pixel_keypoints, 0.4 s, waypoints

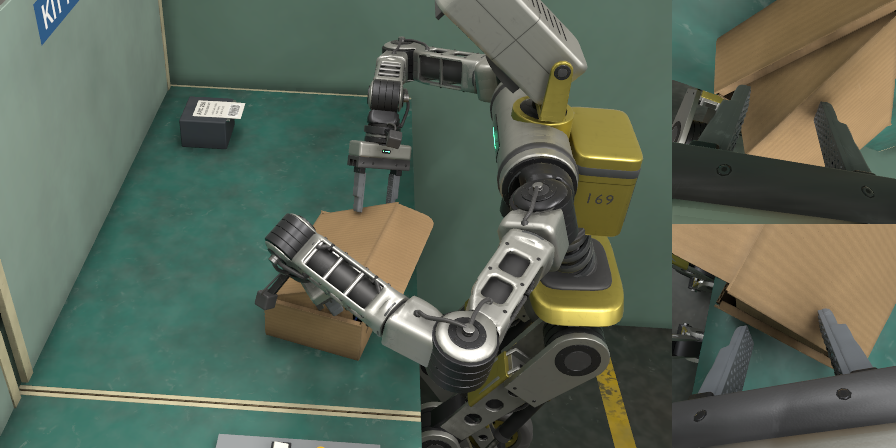R 73 -34 1532, -10 99 13, -90 -3 -44, 58. L -17 114 1333, 22 44 87, -49 -72 49, 58. Base. Camera 1028, 3 -80 -60

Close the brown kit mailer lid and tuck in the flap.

R533317504547412494511409504 L437530451450550455477593456
